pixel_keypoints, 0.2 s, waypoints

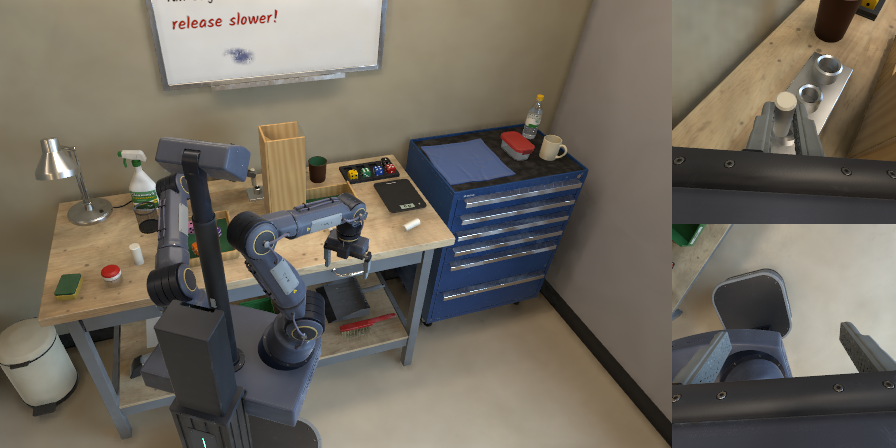R 31 131 1486, -3 77 63, 92 27 -30, 110. L -355 -210 2091, 57 7 82, 71 46 -53, 18. Base. Camera 1435, 3 -77 -63

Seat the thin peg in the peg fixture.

R511519500490555500530574500 L396420501419427503416424498 B500500500
